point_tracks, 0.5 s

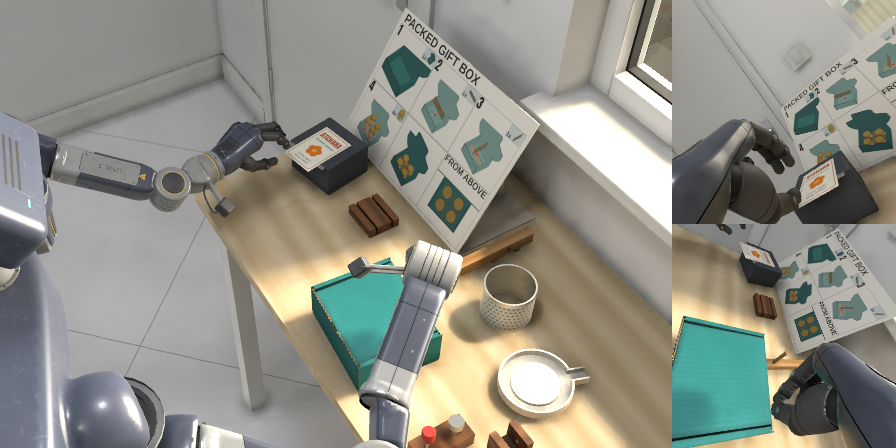R 129 118 1452, 1 67 74, 10 -74 67, 0, tips 15 41 124, 17 52 126, 6 43 69, -10 41 61, -21 40 55. L -114 -139 1737, 58 5 81, -46 84 28, 24, tips 15 -27 124, 24 -66 125, 6 -66 125, -10 -41 66, -21 -39 59. Base. Camera 2104, -1 -68 -74
0: (419.2, 247.3, 1.364)
1: (414.9, 301.1, 1.446)
2: (415.3, 291.3, 1.459)
3: (0.015, 0.041, 0.124)
4: (0.017, 0.052, 0.126)
5: (0.006, 0.043, 0.069)
6: (-0.010, 0.041, 0.061)
7: (-0.021, 0.040, 0.055)
10: (233.9, 143.5, 1.640)
11: (271.0, 160.7, 1.743)
12: (281.0, 141.1, 1.731)
13: (0.015, -0.027, 0.124)
14: (0.024, -0.066, 0.125)
15: (0.006, -0.066, 0.125)
16: (-0.010, -0.041, 0.066)
17: (-0.021, -0.039, 0.059)
base: (0.000, 0.000, 0.000)

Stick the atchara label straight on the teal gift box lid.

0: (419.2, 247.3, 1.364)
1: (414.8, 301.2, 1.446)
2: (415.3, 291.1, 1.460)
3: (0.015, 0.045, 0.123)
4: (0.018, 0.048, 0.125)
7: (-0.021, 0.041, 0.055)
10: (240.2, 171.2, 1.701)
11: (284.1, 171.6, 1.794)
12: (289.1, 155.9, 1.777)
13: (0.015, -0.030, 0.124)
14: (0.024, -0.065, 0.125)
15: (0.006, -0.064, 0.126)
17: (-0.021, -0.039, 0.060)
